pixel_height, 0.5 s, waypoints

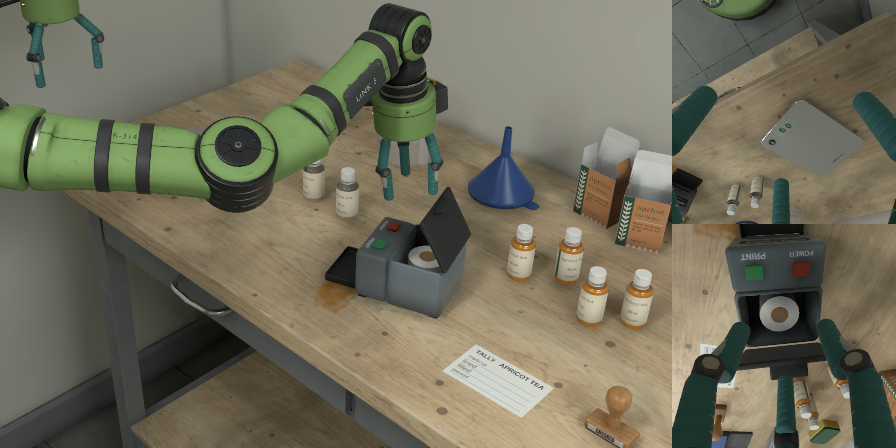R 110 695 1166, 11 99 8, -9 -7 99, 57. L -418 633 1384, 0 100 0, -71 0 71, 102. Camera 882, 1 55 84, 100 -1 0

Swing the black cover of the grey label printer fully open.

R418204157506499506500 L059070249500500500500
